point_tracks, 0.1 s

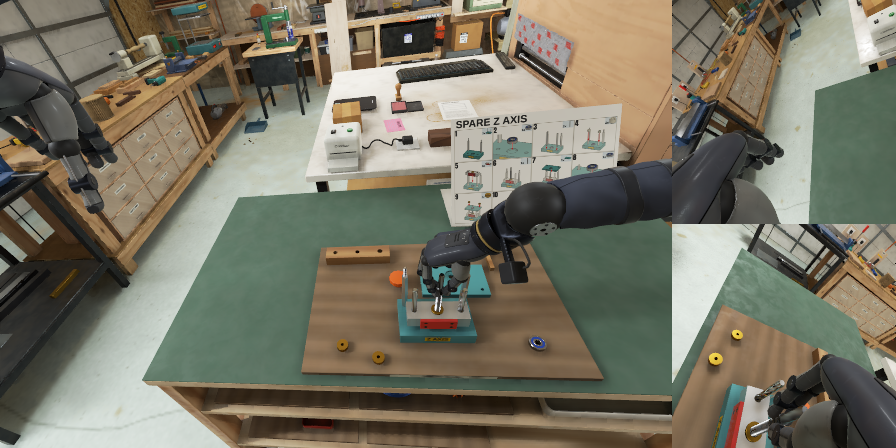R 195 119 580, 13 76 64, -91 -17 38, 3, tips 15 38 124, 24 54 125, 6 56 125, -10 41 56, -22 42 51. L -265 -54 349, 13 75 64, 44 54 -72, 96, tips 15 12 123, 21 -106 124, 4 -106 125, -13 -107 122, -28 -104 102. Base. Camera 646, -13 -75 -64
0: (446.3, 240.7, 0.503)
1: (446.5, 288.9, 0.576)
2: (433.9, 285.9, 0.584)
3: (0.015, 0.038, 0.124)
4: (0.024, 0.054, 0.125)
5: (0.006, 0.056, 0.125)
6: (-0.010, 0.041, 0.056)
7: (-0.022, 0.042, 0.051)
10: (11.3, 56.4, 0.272)
11: (90.9, 199.7, 0.307)
12: (102.4, 154.7, 0.391)
13: (0.015, 0.012, 0.123)
14: (0.021, -0.106, 0.124)
15: (0.004, -0.106, 0.125)
16: (-0.013, -0.107, 0.122)
17: (-0.028, -0.104, 0.102)
base: (0.000, 0.000, 0.000)

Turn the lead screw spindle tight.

0: (445.8, 240.8, 0.503)
1: (444.9, 290.2, 0.574)
2: (435.5, 284.5, 0.586)
3: (0.016, 0.047, 0.121)
4: (0.023, 0.050, 0.124)
5: (0.005, 0.051, 0.123)
6: (-0.010, 0.043, 0.056)
7: (-0.021, 0.042, 0.051)
10: (10.9, 56.4, 0.271)
11: (90.7, 199.9, 0.307)
12: (102.1, 154.7, 0.390)
